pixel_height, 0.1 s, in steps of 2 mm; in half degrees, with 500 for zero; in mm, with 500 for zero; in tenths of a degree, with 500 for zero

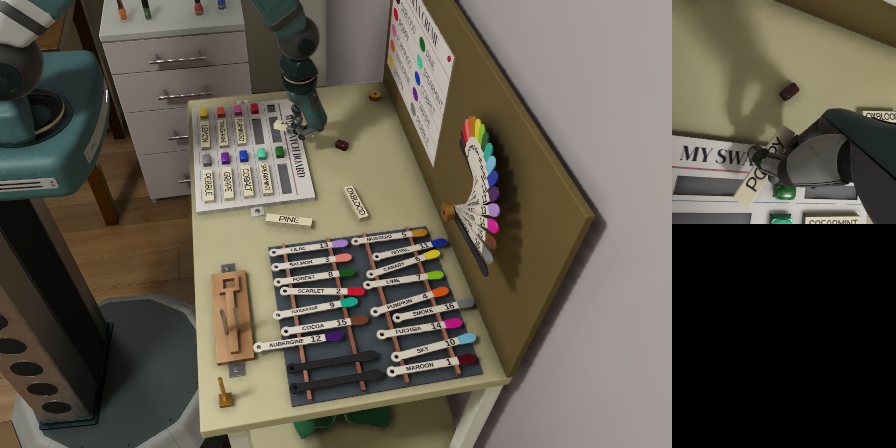R -83 784 956, -56 80 23, 74 60 -30, 0, tips 51 49 117, 20 43 119, 5 40 64. Base. Camera 1633, 1 75 67, 100 -2 0

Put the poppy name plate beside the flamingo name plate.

R274126425499540501500t494502501i500501501 B500500500
